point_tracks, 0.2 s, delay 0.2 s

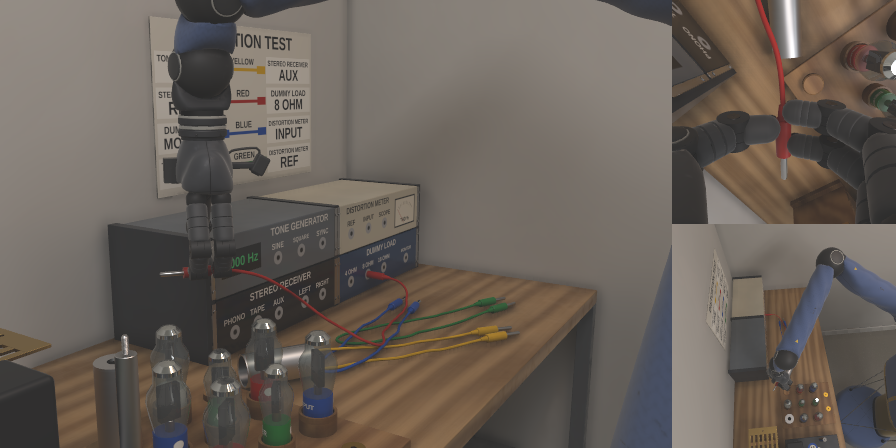R -169 65 915, -1 98 20, 32 20 -93, 3, tips 0 -15 158, 15 8 160, -15 14 159. Base. Camera 403, 0 -98 -19
0: (203.1, 181.8, 0.890)
1: (204.1, 270.8, 0.926)
2: (206.7, 275.5, 0.904)
3: (0.000, -0.015, 0.158)
4: (0.015, 0.008, 0.160)
5: (-0.015, 0.014, 0.159)
base: (0.000, 0.000, 0.000)

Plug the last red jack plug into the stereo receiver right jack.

0: (265.2, 187.0, 0.921)
1: (265.7, 273.2, 0.955)
2: (267.1, 277.3, 0.935)
3: (0.000, -0.001, 0.149)
4: (0.015, -0.003, 0.153)
5: (-0.015, 0.004, 0.154)
